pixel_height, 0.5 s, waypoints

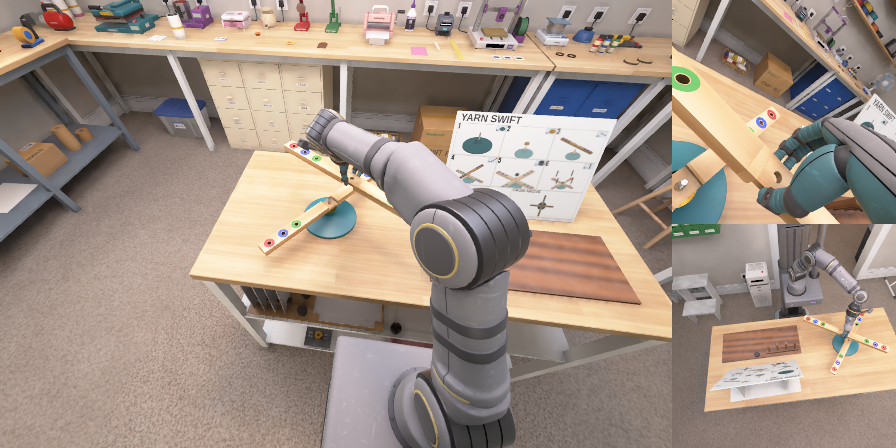R 41 460 513, 0 100 0, 63 0 77, 29, tips 13 18 104, 20 60 105, 5 60 105. Base. Head 8 52. Camera 644, 0 79 61, 100 0 0

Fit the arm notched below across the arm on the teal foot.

R327178164501510500485t500519495i499490498m501492498 B500500500
